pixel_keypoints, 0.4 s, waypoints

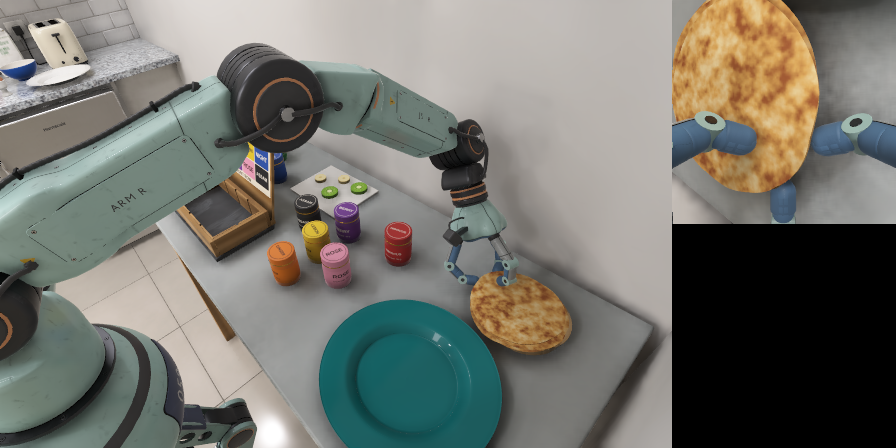R 281 103 649, 30 95 13, -23 -5 97, 40, tips 0 -28 133, 24 14 132, -25 14 133. Base. Camera 565, -10 -75 -66

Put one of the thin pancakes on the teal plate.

R640486481670587476645576486t500500499i500500501m501500500 B500500500
